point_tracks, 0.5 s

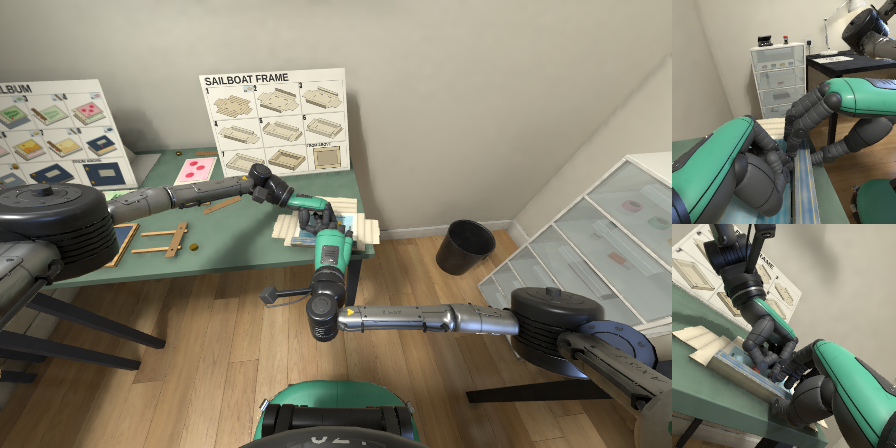R -17 46 556, 6 0 100, 7 -100 0, 19, tips 15 30 125, 21 65 126, 4 62 125, -13 62 121, -28 64 109. L -24 34 586, 34 89 31, -94 35 3, 0, tips 21 -44 80, 17 -46 124, 6 -44 74, -10 -40 66, -23 -39 59. Base. Head 1 41. Camera 490, 0 -63 -77
0: (322.7, 246.5, 0.437)
1: (327.5, 249.3, 0.556)
2: (328.6, 233.8, 0.556)
3: (0.015, 0.030, 0.125)
4: (0.021, 0.065, 0.126)
5: (0.004, 0.062, 0.125)
6: (-0.013, 0.062, 0.121)
7: (-0.028, 0.064, 0.109)
10: (308.3, 193.6, 0.549)
11: (322.2, 237.4, 0.587)
12: (329.4, 234.7, 0.586)
13: (0.021, -0.044, 0.080)
14: (0.017, -0.046, 0.124)
15: (0.006, -0.044, 0.074)
16: (-0.010, -0.040, 0.066)
17: (-0.023, -0.039, 0.059)
base: (0.000, 0.000, 0.000)
head: (0.013, 0.716)

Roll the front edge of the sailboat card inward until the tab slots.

0: (323.2, 244.6, 0.433)
1: (327.6, 244.7, 0.553)
2: (328.2, 236.3, 0.553)
3: (0.016, 0.048, 0.119)
4: (0.021, 0.063, 0.126)
10: (308.8, 197.4, 0.555)
11: (322.2, 240.7, 0.592)
12: (329.3, 238.1, 0.592)
13: (0.021, -0.045, 0.080)
14: (0.018, -0.045, 0.123)
15: (0.006, -0.044, 0.075)
head: (0.015, 0.716)
